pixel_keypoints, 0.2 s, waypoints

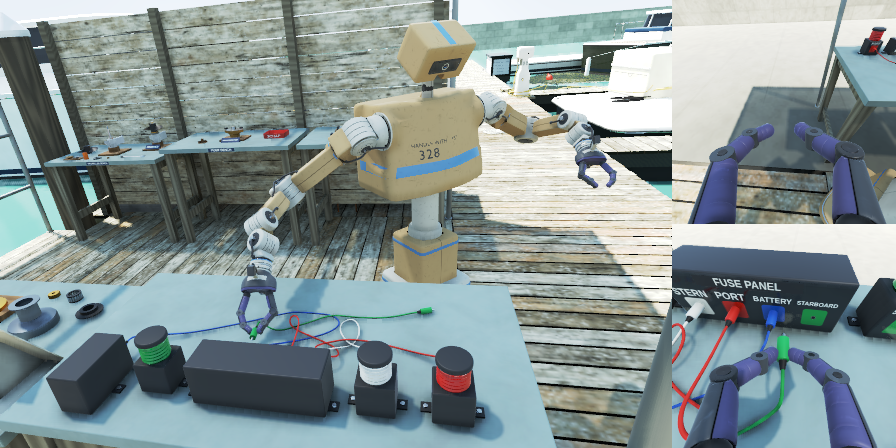R -201 259 1015, -1 87 -49, -99 7 13, 8, tips 0 -14 145, 0 11 146. L 845 -128 1307, -5 80 -60, -99 4 13, 23, tips 0 20 146, 0 -19 146. Base. Camera 1562, -8 -91 -41

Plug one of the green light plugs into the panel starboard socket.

R411602494404671492397671492t500535477i500454462 L751400500757439499768438500t500499501i500500500 B500500500
